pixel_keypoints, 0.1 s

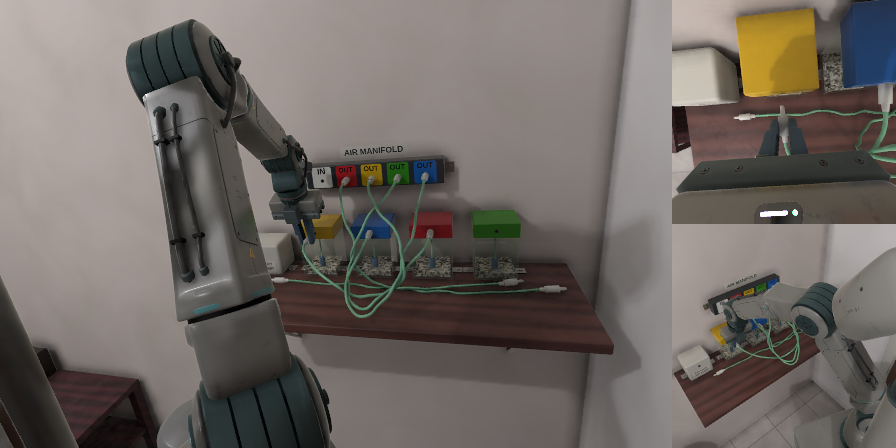R -68 33 923, 20 78 59, 95 -1 -30, 13. Camera 459, -12 -94 -33

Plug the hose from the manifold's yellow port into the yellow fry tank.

R459455511469517508477516512
